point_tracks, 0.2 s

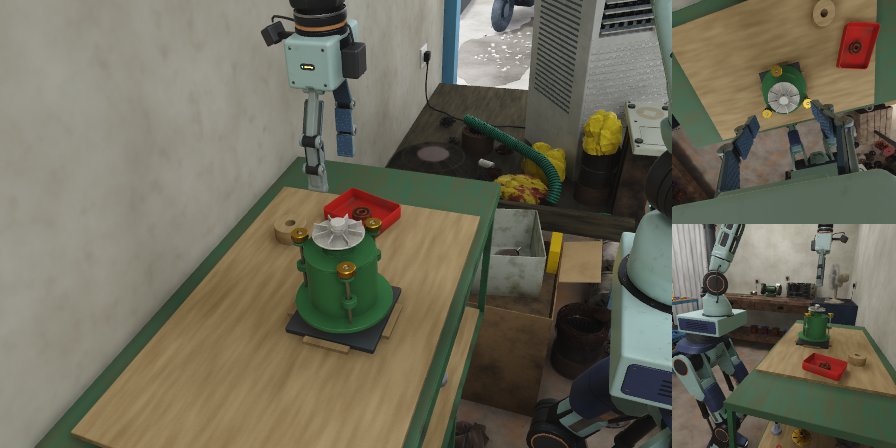R -5 -86 803, 7 82 57, 37 -55 74, 90. Base. Camera 683, -7 -82 -57
0: (324.5, 77.4, 0.734)
1: (315.5, 180.5, 0.762)
2: (345.7, 142.8, 0.844)
base: (0.000, 0.000, 0.000)

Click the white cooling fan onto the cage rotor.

done
